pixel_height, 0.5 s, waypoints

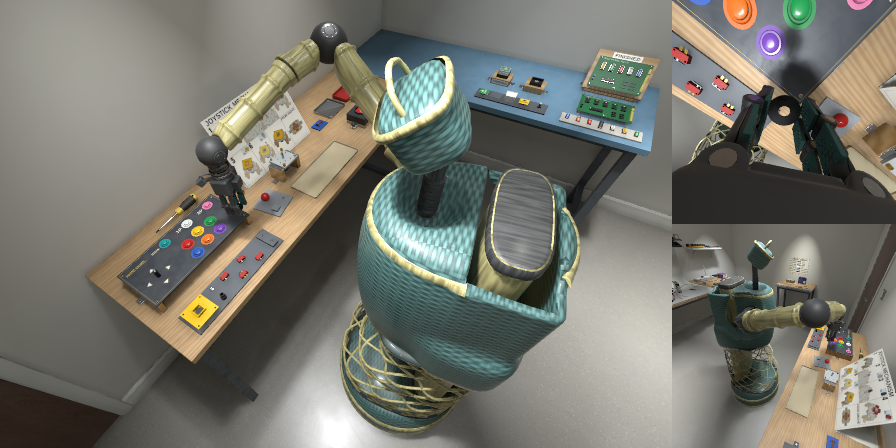R -379 843 749, 1 100 -1, 17 0 99, 37. Base. Camera 980, -4 79 61, 100 5 0

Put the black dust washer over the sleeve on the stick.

R181238136500491501463 B500500500
